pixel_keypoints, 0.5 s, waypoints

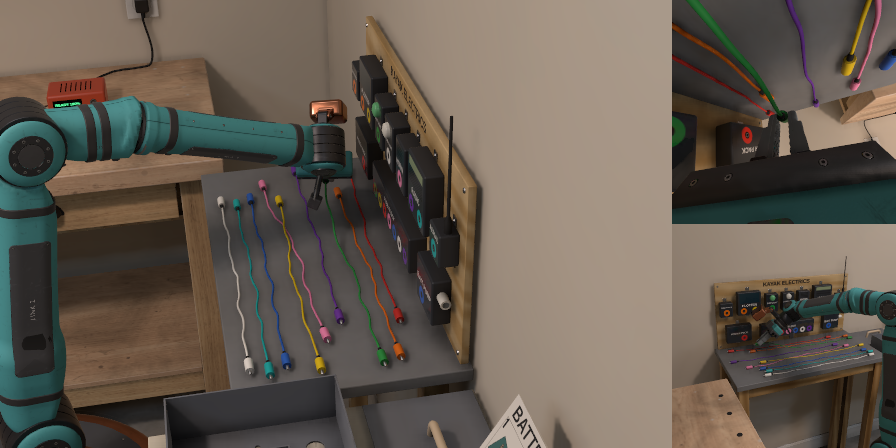R -22 -100 2116, 1 18 98, -100 1 1, 13. Camera 1088, -3 -85 -52

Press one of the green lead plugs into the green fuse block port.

R467391491499429479491424484
